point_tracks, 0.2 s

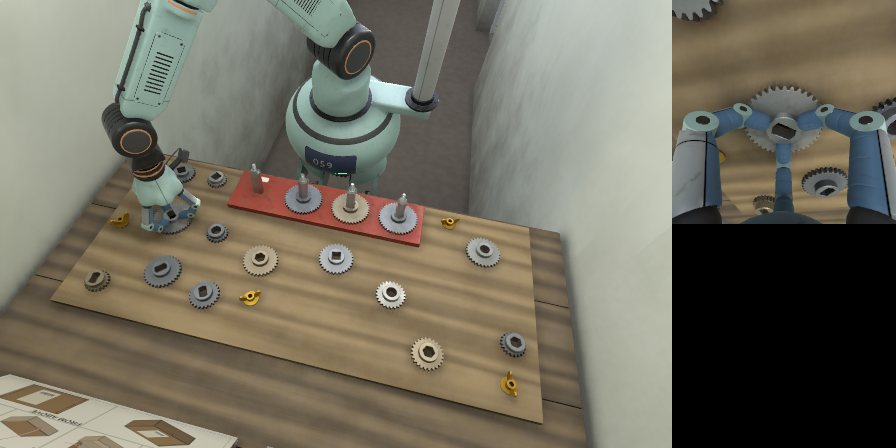R -365 -13 878, -4 60 80, 59 66 -46, 29, tips 0 -23 132, 20 12 132, -19 10 132. Base. Camera 730, 3 -59 -81
0: (154.0, 180.4, 0.781)
1: (167.4, 209.9, 0.889)
2: (176.1, 224.3, 0.866)
3: (0.000, -0.023, 0.132)
4: (0.020, 0.012, 0.132)
5: (-0.019, 0.010, 0.132)
base: (0.000, 0.000, 0.000)

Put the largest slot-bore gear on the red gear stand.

0: (153.7, 177.9, 0.776)
1: (168.5, 210.0, 0.881)
2: (174.7, 220.1, 0.865)
3: (0.000, -0.015, 0.127)
4: (0.006, 0.003, 0.123)
5: (-0.005, 0.003, 0.123)
